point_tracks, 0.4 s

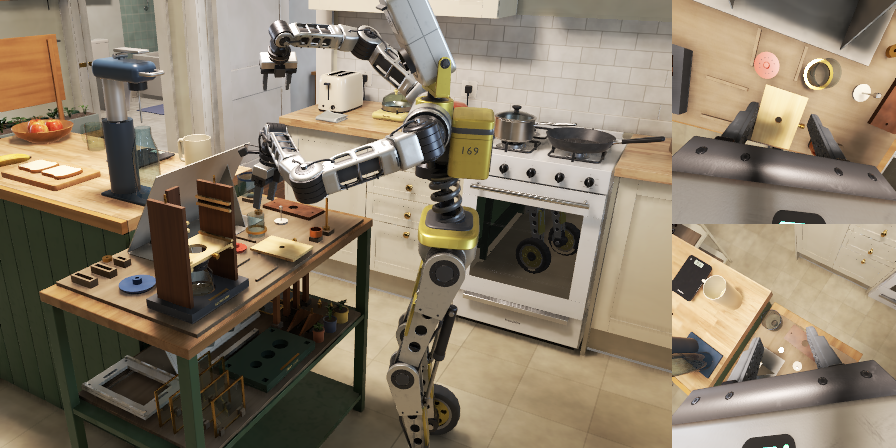R -193 -445 1980, -15 54 83, 97 -8 23, 60. L -211 -70 1809, -20 87 46, 42 -34 84, 69. Base. Camera 804, 1 -92 -38
0: (277.8, 56.1, 1.881)
1: (262.6, 85.0, 1.971)
2: (287.4, 84.3, 1.990)
10: (269.3, 162.1, 1.754)
11: (270.8, 194.7, 1.846)
12: (255.1, 204.1, 1.771)
base: (0.000, 0.000, 0.000)

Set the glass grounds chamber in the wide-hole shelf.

10: (265.1, 165.4, 1.838)
11: (267.2, 195.3, 1.935)
12: (248.6, 204.6, 1.858)
